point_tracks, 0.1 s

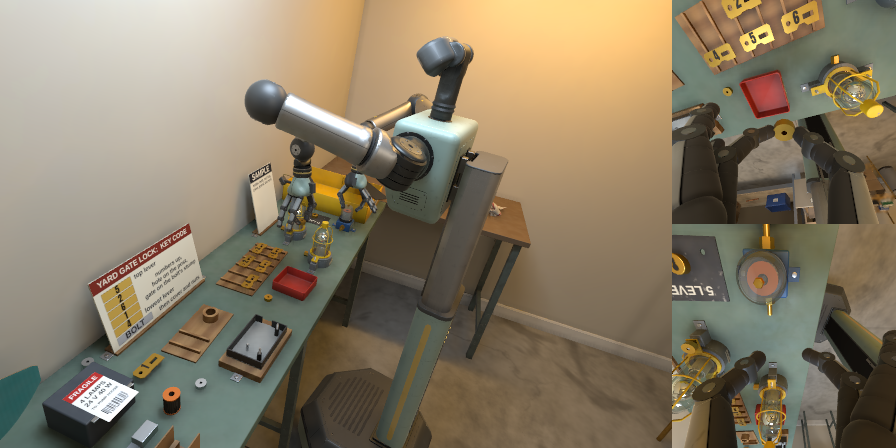R 60 -72 1646, -19 94 30, 96 24 -13, 41, tips 0 -30 145, 23 103 129, 0 29 146, -23 103 129. L -111 -16 1298, -3 93 36, 65 -25 72, 19, tips 0 19 144, 23 -79 145, 0 -17 146, -23 -79 145. Base. Camera 824, 16 -87 -46
0: (355.4, 177.9, 1.611)
1: (342.3, 204.0, 1.650)
2: (356.6, 207.4, 1.643)
3: (0.000, -0.030, 0.145)
4: (0.023, 0.103, 0.129)
5: (0.000, 0.029, 0.146)
6: (-0.023, 0.103, 0.129)
10: (301.3, 182.9, 1.254)
11: (305.3, 216.7, 1.311)
12: (297.0, 219.6, 1.284)
13: (0.000, 0.019, 0.144)
14: (0.023, -0.079, 0.145)
15: (0.000, -0.017, 0.146)
16: (-0.023, -0.079, 0.145)
base: (0.000, 0.000, 0.000)

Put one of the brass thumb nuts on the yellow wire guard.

0: (355.4, 177.9, 1.611)
1: (342.4, 204.0, 1.650)
2: (356.7, 207.5, 1.642)
3: (0.000, -0.032, 0.145)
4: (0.023, 0.102, 0.129)
10: (312.5, 178.3, 1.303)
11: (313.7, 212.3, 1.349)
12: (307.6, 213.1, 1.337)
13: (0.000, 0.005, 0.139)
15: (0.000, 0.003, 0.137)
